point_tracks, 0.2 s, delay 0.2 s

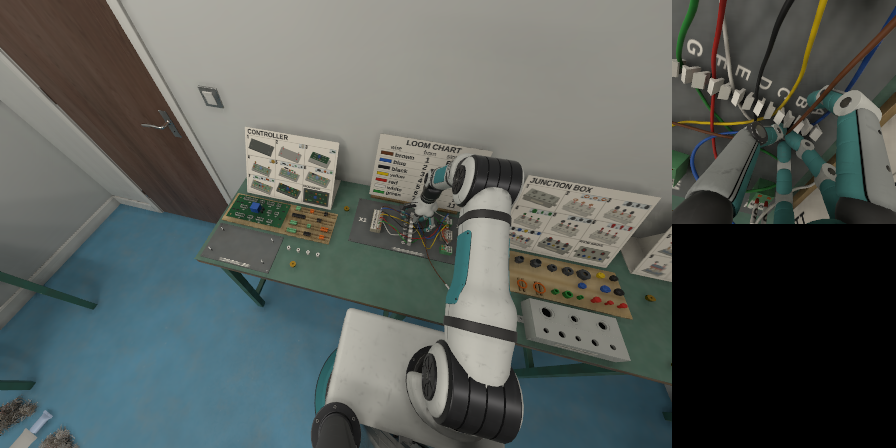R 358 -18 1075, 0 55 84, 66 -63 41, 8, tips 0 -8 147, 53 -17 147, 6 7 147, -11 15 147, -53 -17 146. Base. Camera 1760, 0 -55 -83
0: (424.5, 202.0, 0.974)
1: (414.5, 220.9, 1.069)
2: (417.8, 217.0, 1.081)
3: (0.000, -0.008, 0.147)
4: (0.053, -0.017, 0.147)
5: (0.006, 0.007, 0.147)
6: (-0.011, 0.015, 0.147)
7: (-0.053, -0.017, 0.146)
base: (0.000, 0.000, 0.000)

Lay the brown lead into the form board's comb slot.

0: (424.3, 203.1, 0.975)
1: (414.3, 221.9, 1.070)
2: (417.6, 217.9, 1.082)
3: (0.000, -0.010, 0.147)
5: (0.006, 0.009, 0.147)
6: (-0.010, 0.015, 0.147)
7: (-0.053, -0.017, 0.147)
